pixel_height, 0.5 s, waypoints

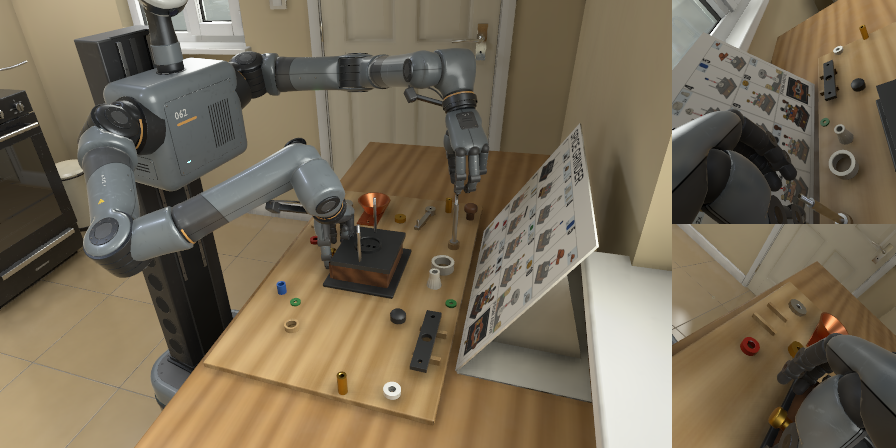R -44 563 830, 0 100 0, 24 0 97, 68, tips 17 8 125, 28 92 126, 6 93 125, -13 41 61. L 211 446 869, 0 100 -1, -15 1 99, 23, tips 16 -27 123, 25 -66 125, 6 -67 125, -13 -40 67. Base. Camera 610, -3 52 85, 100 7 0

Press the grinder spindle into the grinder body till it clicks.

R324243058500500500515t500489498i500505498m500505499r500500504 L458181163500500500501t500500500i500500500m500500500r500500500 B500500500
